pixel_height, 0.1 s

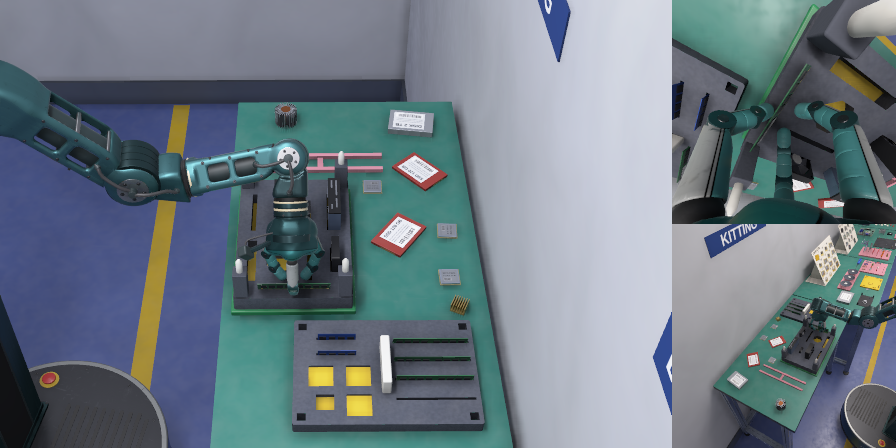R -63 1283 1128, 1 100 1, -3 -1 100, 30, tips 0 -23 153, 20 12 153, -20 12 153. Base. Camera 1351, 1 71 70, 100 -1 0

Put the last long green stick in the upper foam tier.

R293276072500500501492t500503498i497498499m503498498 B500500500
